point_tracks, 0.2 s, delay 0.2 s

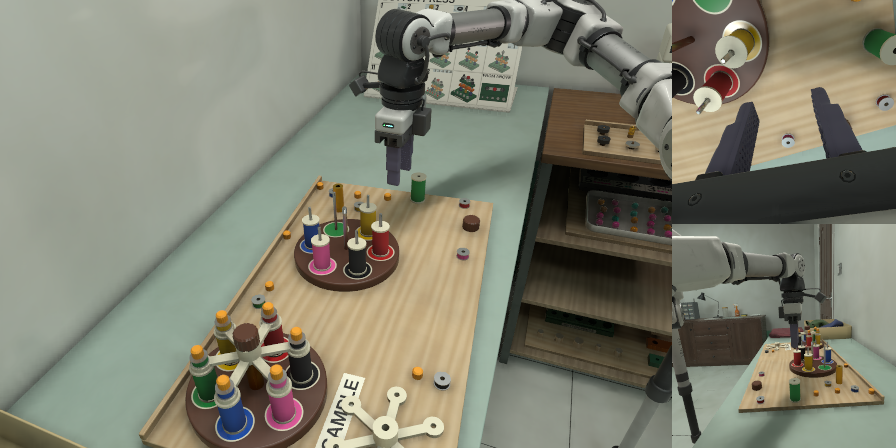R 109 -92 862, 4 81 58, 45 -53 72, 45. Base. Camera 576, -5 -81 -58
0: (400.8, 102.4, 0.792)
1: (391.5, 178.3, 0.839)
2: (405.1, 160.8, 0.885)
base: (0.000, 0.000, 0.000)

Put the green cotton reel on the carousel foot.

0: (418.2, 90.7, 0.866)
1: (408.9, 161.0, 0.913)
2: (420.6, 145.6, 0.959)
